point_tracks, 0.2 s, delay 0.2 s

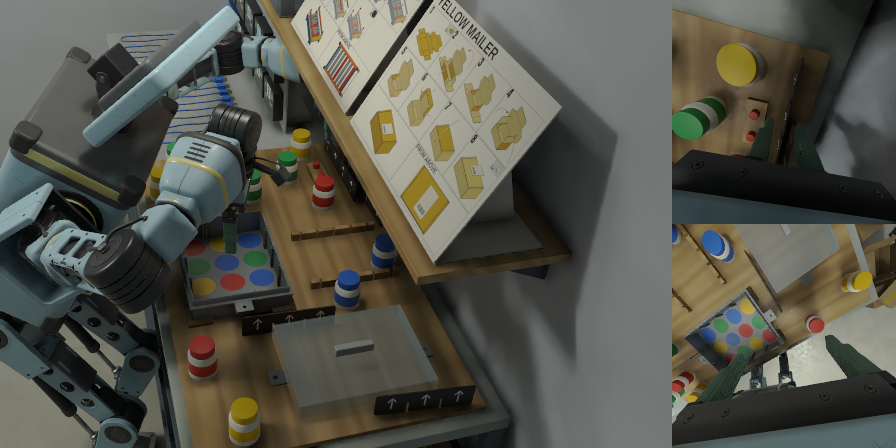R -183 3 1429, -8 78 62, -5 62 -78, 110. L -3 -234 2066, -8 79 61, 95 -13 29, 28. Base. Camera 1208, 8 -78 -62
0: (234.3, 170.6, 1.355)
1: (239.6, 203.4, 1.480)
2: (229.1, 247.8, 1.378)
10: (337.5, 93.4, 1.993)
11: (342.6, 133.0, 2.073)
12: (325.2, 134.8, 2.060)
base: (0.000, 0.000, 0.000)

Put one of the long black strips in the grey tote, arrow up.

0: (234.6, 170.6, 1.355)
1: (239.8, 203.5, 1.480)
2: (229.3, 247.8, 1.378)
10: (337.9, 111.4, 2.029)
11: (343.0, 149.6, 2.109)
12: (325.9, 151.5, 2.095)
